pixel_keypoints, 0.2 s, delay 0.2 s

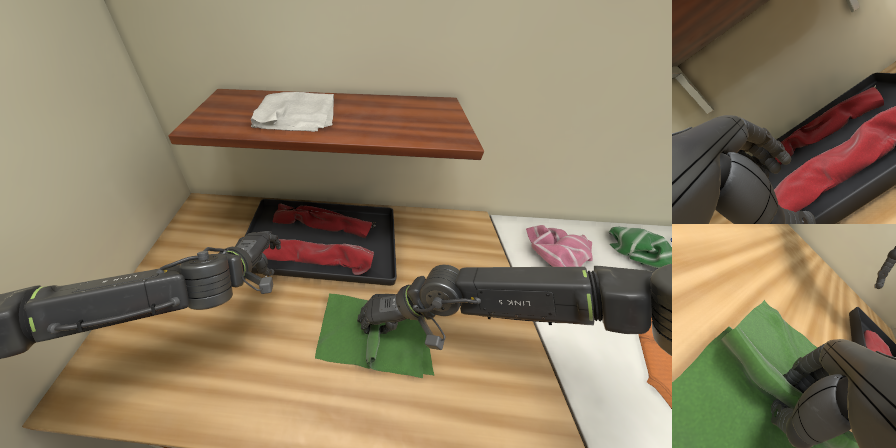R 91 235 629, 0 71 70, -98 -14 14, 1, tips 14 40 98, 17 53 103, 4 55 104, -11 57 102, -24 58 92. L -139 76 632, 21 44 88, -10 90 -43, 46, tips 13 -10 104, 18 -69 105, 3 -69 105, -11 -69 102, -23 -71 92. Base. Head 6 45. Camera 1471, 0 -71 -70

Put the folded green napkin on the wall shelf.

R546617505553662500528656508t498476506i500511502m500507502r500504500l500504500 L410518501434573499439527503t500500500i500500500m500500500r500500500 B500500500 E500501
